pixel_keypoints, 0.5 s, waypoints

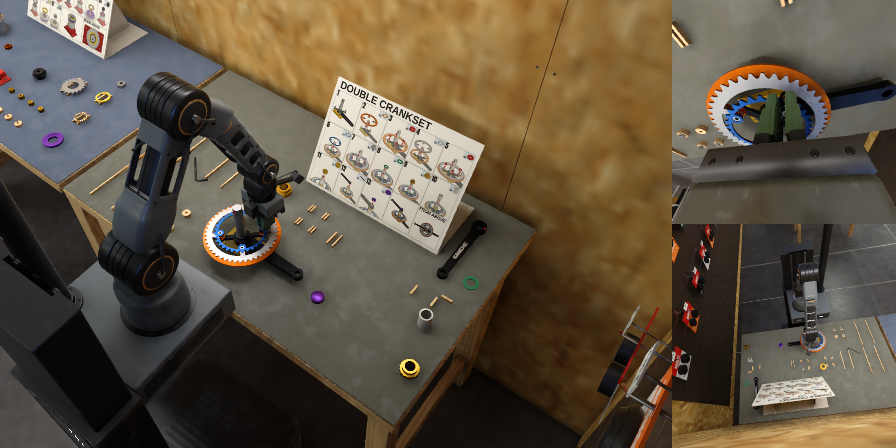R -173 -9 1548, 0 63 78, 73 53 -43, 8. Base. Camera 1273, 0 -63 -78

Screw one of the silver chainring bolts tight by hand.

R426452493432496494429505494 B500500500
